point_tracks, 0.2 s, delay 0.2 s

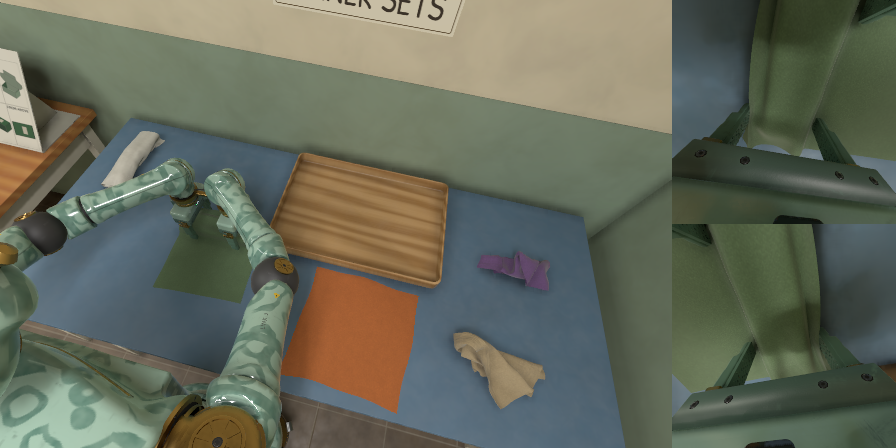R -274 24 980, -4 54 84, 24 -81 53, 85. L -396 -6 991, -4 52 85, -24 82 -51, 85. Base. Camera 874, 5 -53 -85
0: (231.9, 207.3, 0.879)
1: (233.6, 246.5, 0.952)
2: (247.5, 216.8, 1.008)
10: (186.2, 196.9, 0.889)
11: (191.9, 235.9, 0.964)
12: (207.7, 206.5, 1.018)
base: (0.000, 0.000, 0.000)

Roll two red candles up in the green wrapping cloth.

0: (231.8, 208.2, 0.879)
1: (233.7, 247.0, 0.953)
2: (247.3, 218.0, 1.007)
10: (186.0, 197.4, 0.888)
11: (191.9, 236.0, 0.964)
12: (207.4, 207.4, 1.016)
